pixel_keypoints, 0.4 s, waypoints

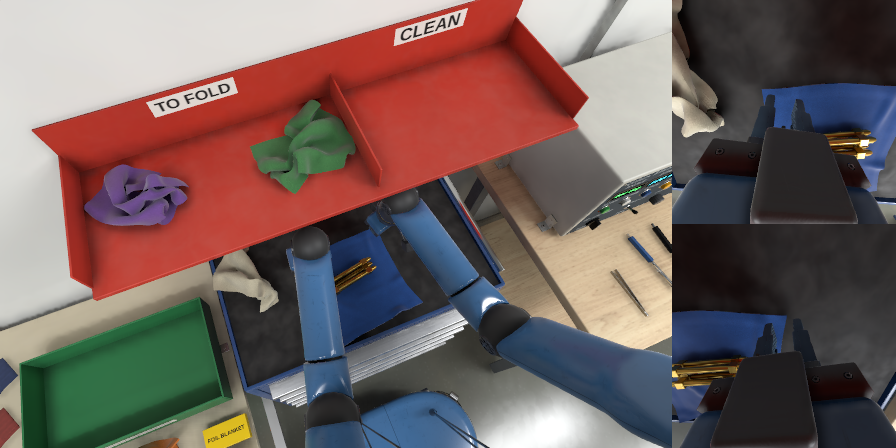R 113 5 1054, -9 24 97, 79 -57 22, 26. L -70 95 1012, -9 24 97, 96 -24 14, 26. Base. Camera 991, -2 -44 -90

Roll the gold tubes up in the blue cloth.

R544484503526505504542494503 L468541506475545507459557505
